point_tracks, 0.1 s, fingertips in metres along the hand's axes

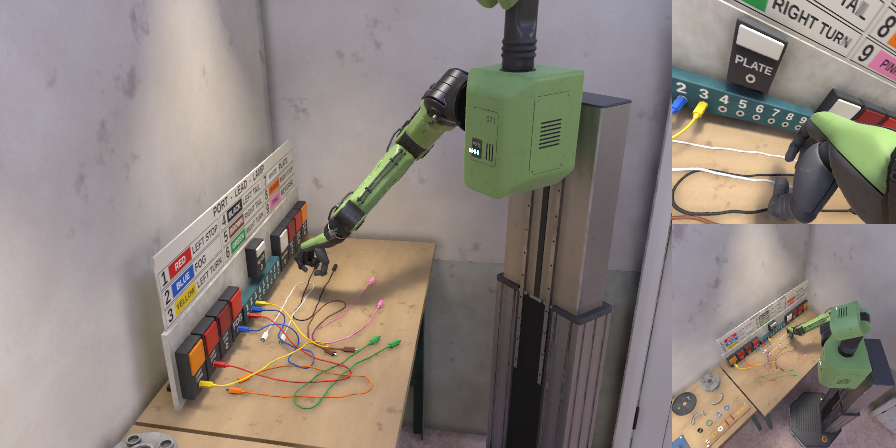R -71 145 1734, -7 95 29, -81 -22 54, 13, tips 17 27 107, 17 67 108, 6 44 74, -10 40 66. Base. Camera 877, -4 -92 -39
0: (312.7, 233.9, 1.699)
1: (315.0, 275.3, 1.725)
2: (305.7, 272.2, 1.743)
3 thumb: (0.017, 0.027, 0.107)
4 index: (0.017, 0.067, 0.108)
5 middle: (0.006, 0.044, 0.074)
6 ring: (-0.010, 0.040, 0.066)
base: (0.000, 0.000, 0.000)

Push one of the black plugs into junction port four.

0: (313.5, 232.3, 1.723)
1: (319.9, 271.6, 1.758)
2: (309.2, 270.1, 1.769)
3 thumb: (0.018, 0.027, 0.107)
5 middle: (0.006, 0.043, 0.073)
